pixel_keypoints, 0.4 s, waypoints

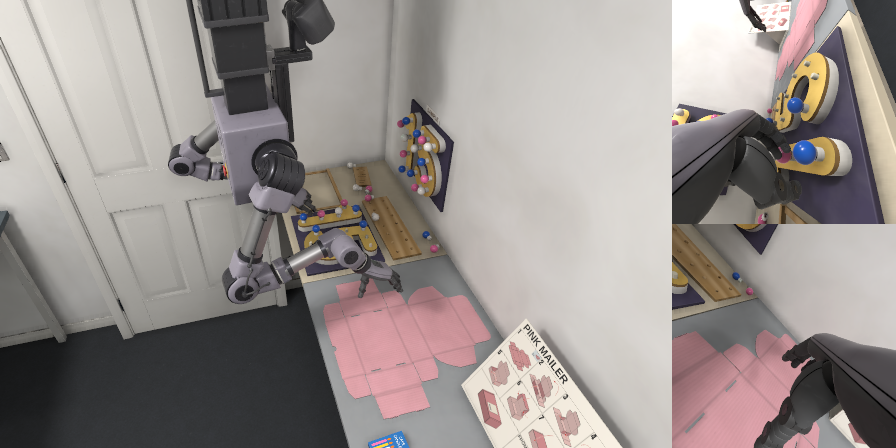R 133 208 1512, 6 84 54, 92 -25 29, 96, tips 15 -12 123, 26 105 124, 5 106 125, -16 106 122, -40 102 103. L -123 -58 1965, 44 41 80, -77 -29 57, 39, tips 15 -20 124, 23 -74 125, 5 -74 125, -11 -40 65, -27 -38 59. Base. Camera 2082, -2 -78 -63

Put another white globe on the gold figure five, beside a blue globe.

R540551500t500500500 L470436526473463520488461525t500500500i500500500m500500500r500500500l500500500 B500500500
